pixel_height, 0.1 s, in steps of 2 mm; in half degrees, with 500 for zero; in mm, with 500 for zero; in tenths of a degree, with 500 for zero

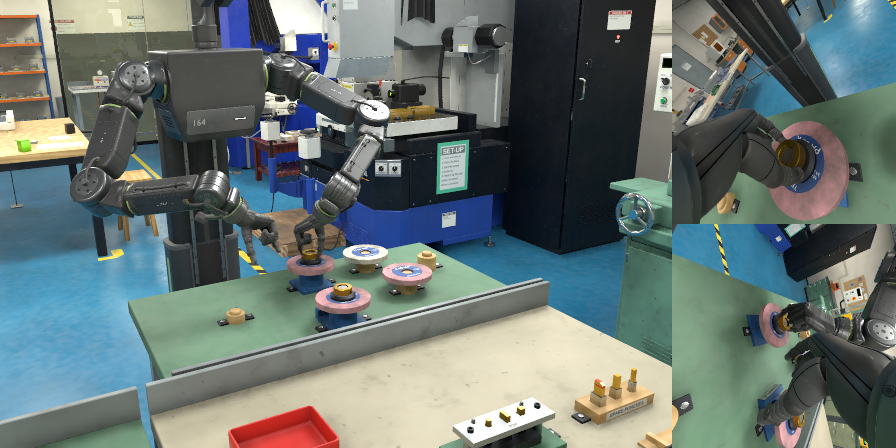R -176 502 1393, 33 92 -23, 58 0 81, 50, tips 12 -4 104, 13 82 105, 5 36 62, -9 34 55, -18 33 50. L -79 553 1538, 0 100 0, 89 0 -45, 22, tips 14 -16 105, 13 -63 105, 6 -38 53, -9 -36 47, -18 -35 43. Base. Camera 1498, -1 30 95, 100 2 0

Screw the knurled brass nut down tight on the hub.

R265253498500500500501t500500500i500500500m500500499r500500500l500500500 L309251473500482500499t501501500i499499500m500500500r500501500l500500500 B500500500
